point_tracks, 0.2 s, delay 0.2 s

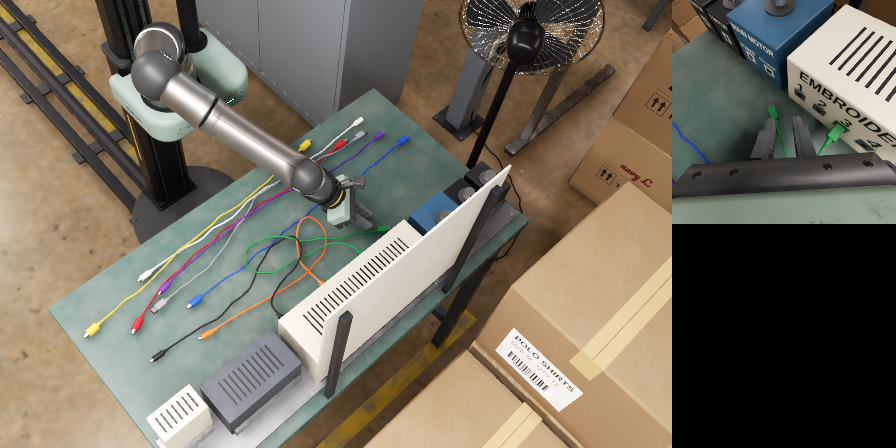R 71 -12 1574, 61 40 68, 0 86 -51, 21. Camera 2336, 7 -51 -86
0: (333.9, 196.0, 1.493)
1: (364.9, 210.4, 1.585)
2: (365.2, 225.4, 1.564)

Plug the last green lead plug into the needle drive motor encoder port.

0: (347.3, 200.4, 1.522)
1: (375.5, 210.7, 1.619)
2: (378.2, 225.3, 1.599)
